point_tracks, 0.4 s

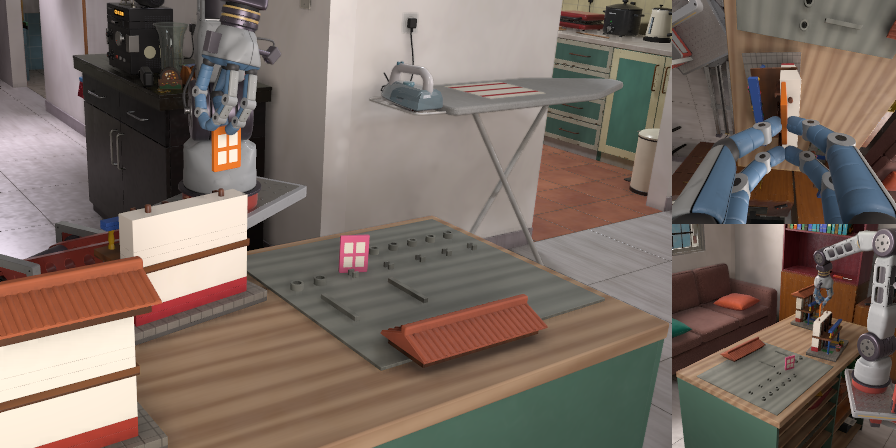R -185 -159 1299, -23 96 15, 70 27 -66, 2, tips 19 -8 147, 18 9 147, -18 6 145, -18 -5 145. Base. Camera 603, 5 -94 -34
0: (233.1, 45.8, 1.281)
1: (213.1, 120.5, 1.306)
2: (221.5, 123.1, 1.292)
3: (0.019, -0.008, 0.147)
4: (0.018, 0.009, 0.147)
5: (-0.018, 0.006, 0.145)
6: (-0.018, -0.005, 0.145)
base: (0.000, 0.000, 0.000)

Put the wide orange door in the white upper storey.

0: (209.6, 62.0, 1.271)
1: (189.5, 137.1, 1.294)
2: (197.3, 139.7, 1.281)
3: (0.019, 0.002, 0.142)
4: (0.018, -0.005, 0.140)
5: (-0.018, -0.005, 0.140)
6: (-0.018, 0.006, 0.140)
